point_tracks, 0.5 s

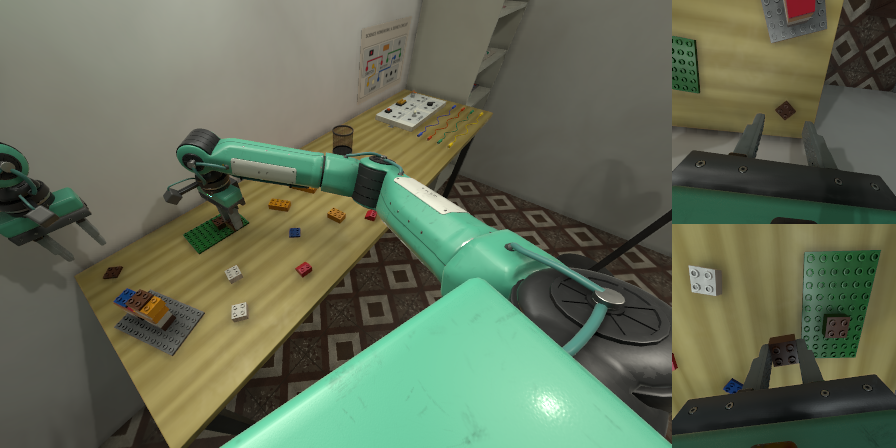R -276 -8 664, 0 68 74, -83 -41 38, 31. L -538 49 531, 0 68 74, -69 53 -49, 48. Base. Camera 553, 0 -68 -73
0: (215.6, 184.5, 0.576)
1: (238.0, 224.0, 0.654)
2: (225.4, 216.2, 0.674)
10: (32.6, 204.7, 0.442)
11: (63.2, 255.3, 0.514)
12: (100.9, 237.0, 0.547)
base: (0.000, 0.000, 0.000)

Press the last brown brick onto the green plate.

0: (170.0, 190.1, 0.580)
1: (193.6, 226.4, 0.664)
2: (190.0, 222.7, 0.673)
10: (7.5, 210.8, 0.426)
11: (42.4, 262.4, 0.497)
12: (82.7, 243.1, 0.531)
